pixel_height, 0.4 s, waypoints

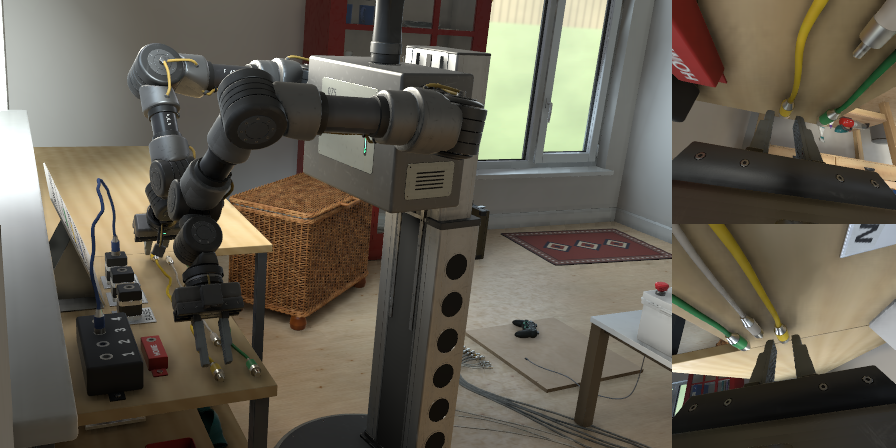R -382 571 1620, -26 75 60, -92 0 -40, 23. L -159 570 1099, 26 76 -60, 92 -1 39, 28. Base. Camera 601, 2 29 96, 100 -7 0

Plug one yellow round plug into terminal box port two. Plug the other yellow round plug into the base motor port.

R154253016500500500500 L216364018500500501497 B500500500
